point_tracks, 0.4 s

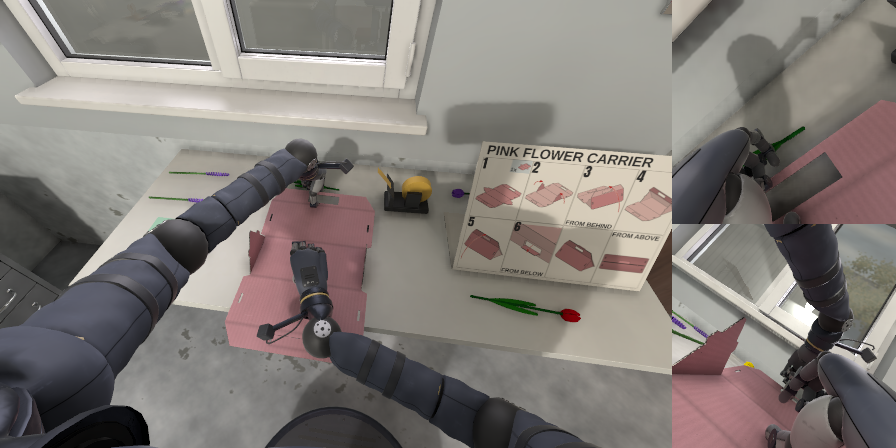R -90 76 686, -18 -16 97, -14 -97 -19, 15, tips 15 26 124, 15 68 125, 6 44 74, -10 40 66, -22 39 60. L -51 -75 827, -2 73 68, -16 67 -73, 34, tips 15 -13 109, 15 -81 110, 6 -43 74, -10 -40 66, -21 -39 59. Base. Head 8 50. Camera 1363, 0 -64 -77
0: (301.2, 270.5, 0.569)
1: (299.2, 261.1, 0.689)
2: (296.8, 247.6, 0.682)
3: (0.015, 0.026, 0.124)
4: (0.015, 0.068, 0.125)
5: (0.006, 0.044, 0.074)
6: (-0.010, 0.040, 0.066)
7: (-0.022, 0.039, 0.060)
10: (316.8, 161.4, 0.746)
11: (315.7, 203.2, 0.808)
12: (319.4, 192.1, 0.847)
13: (0.015, -0.013, 0.109)
14: (0.015, -0.081, 0.110)
15: (0.006, -0.043, 0.074)
16: (-0.010, -0.040, 0.066)
17: (-0.021, -0.039, 0.059)
base: (0.000, 0.000, 0.000)
head: (0.140, 0.873)

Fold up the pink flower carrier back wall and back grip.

0: (301.9, 271.6, 0.574)
1: (300.5, 265.5, 0.696)
2: (297.1, 245.7, 0.686)
3: (0.014, 0.009, 0.125)
7: (-0.021, 0.039, 0.060)
10: (313.7, 166.4, 0.740)
11: (312.2, 209.6, 0.794)
12: (316.8, 198.0, 0.839)
13: (0.015, -0.010, 0.115)
14: (0.015, -0.084, 0.117)
17: (-0.021, -0.039, 0.060)
